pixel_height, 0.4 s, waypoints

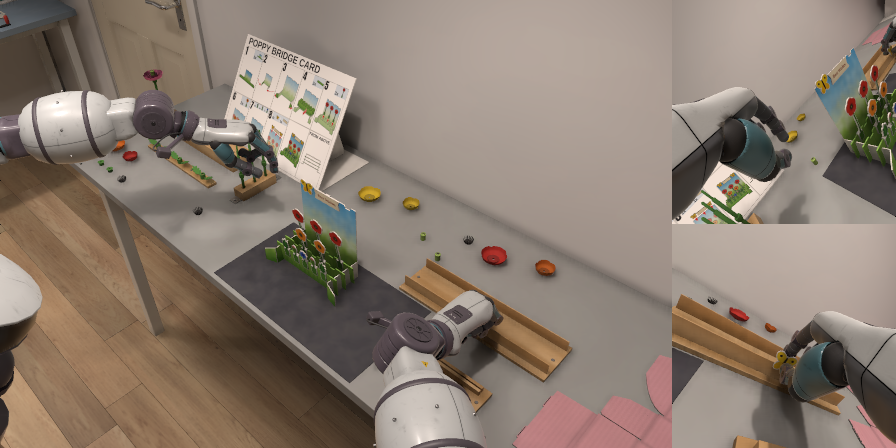R 228 896 741, 37 88 28, 71 -47 52, 0, tips 27 73 142, 30 96 156, 9 55 93. L -212 771 1121, 37 93 7, -91 38 -16, 0, tips 24 -60 149, 30 -96 155, 8 -54 93. Base. Camera 922, -3 64 77, 100 4 0

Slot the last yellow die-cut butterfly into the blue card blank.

R477333025500500500501t503511492i499493500m500500500 L256171151t500500500i500500500m500500500 B500500500
